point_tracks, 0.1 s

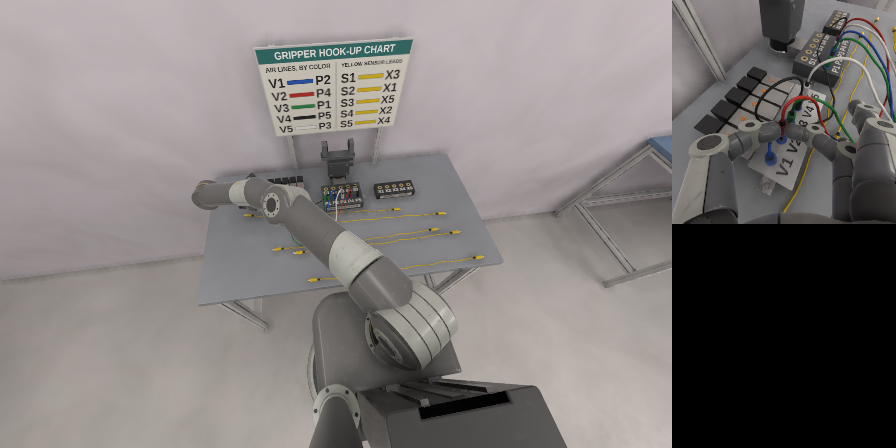R -252 -120 1043, 70 -7 71, 53 72 -44, 4, tips 0 -16 160, 30 92 178, 0 11 162, -30 92 178. Base. Camera 1762, 0 -52 -86
0: (249.9, 194.7, 0.957)
1: (275.1, 193.1, 1.048)
2: (277.5, 196.9, 1.038)
3: (0.000, -0.016, 0.160)
4: (0.030, 0.092, 0.178)
5: (0.000, 0.011, 0.162)
6: (-0.030, 0.092, 0.178)
base: (0.000, 0.000, 0.000)

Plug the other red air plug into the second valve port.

0: (248.9, 195.2, 0.956)
1: (274.5, 193.9, 1.046)
2: (276.5, 197.0, 1.037)
3: (0.000, -0.005, 0.153)
4: (0.030, 0.093, 0.177)
5: (0.000, -0.006, 0.151)
6: (-0.030, 0.093, 0.177)
